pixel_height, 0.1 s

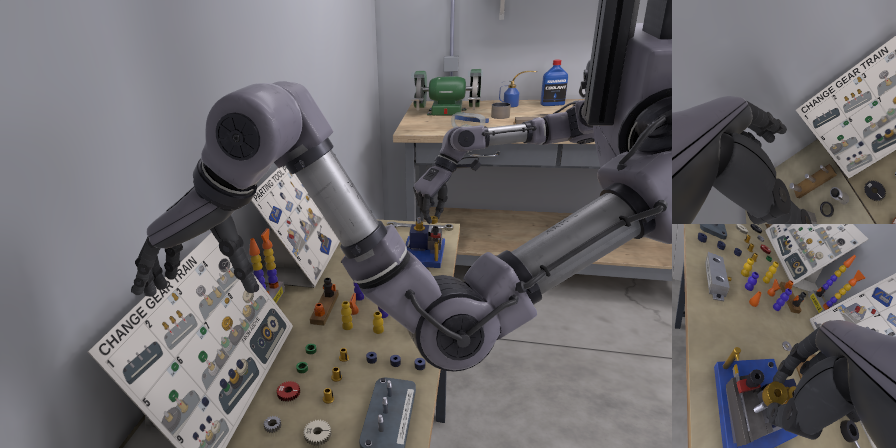R 221 643 1274, 0 100 0, -85 0 -53, 9, tips 15 30 124, 22 64 125, 5 45 63, -12 42 56, -28 39 51. L -186 323 515, 0 100 0, 96 0 -28, 96, tips 15 12 123, 26 -105 124, 5 -106 125, -16 -106 122, -40 -102 103. Base. Camera 759, -4 45 89, 100 8 0

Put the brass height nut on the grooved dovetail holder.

R432219105500500500491t502510498i499491497m500500500r500499500l500500501 L205278437 B500500500
